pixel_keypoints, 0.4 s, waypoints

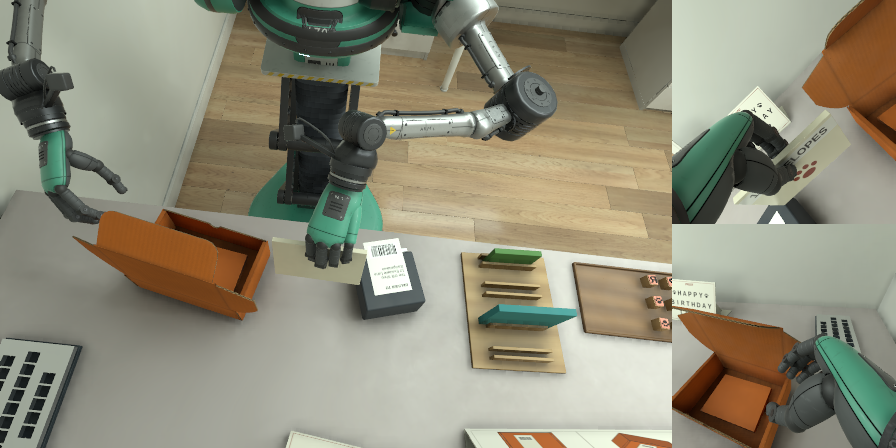R -395 -40 710, 56 50 66, -24 86 -45, 40, tips 15 20 124, 21 75 125, 4 74 125, -13 74 122, -27 77 109. L -27 48 697, -9 58 81, 32 -75 58, 4, tips 15 -37 124, 20 -58 125, 4 -55 125, -13 -51 122, -28 -53 109. Base. Camera 1689, 6 -45 -89

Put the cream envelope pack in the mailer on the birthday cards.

R205402500283446499269484502t500499500i500500500m500500500r500500500l500500500 L421442538425512518420522521t498486495i500509497m500504498r500502500l500500500 B500500500
